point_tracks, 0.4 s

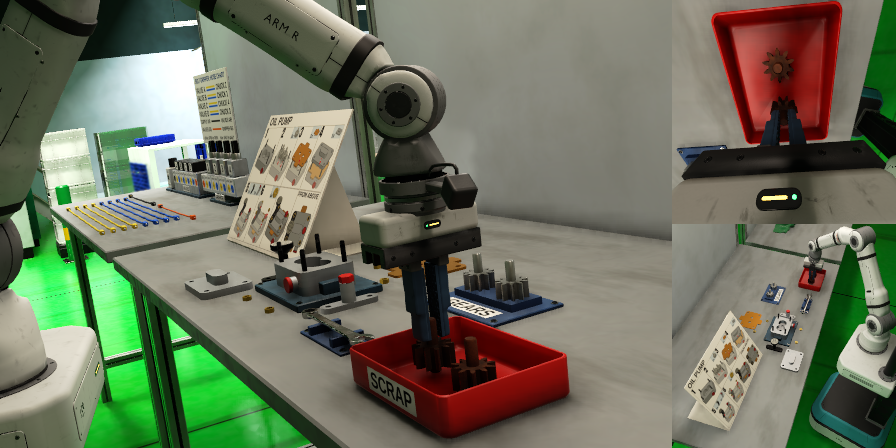R 95 102 779, 13 98 17, -89 19 -41, 11. Camera 301, -13 -98 -17
0: (416.5, 207.5, 0.758)
1: (442.3, 320.8, 0.785)
2: (416.5, 328.2, 0.772)

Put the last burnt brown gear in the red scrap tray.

0: (416.4, 211.7, 0.760)
1: (446.6, 323.5, 0.788)
2: (412.4, 333.4, 0.771)
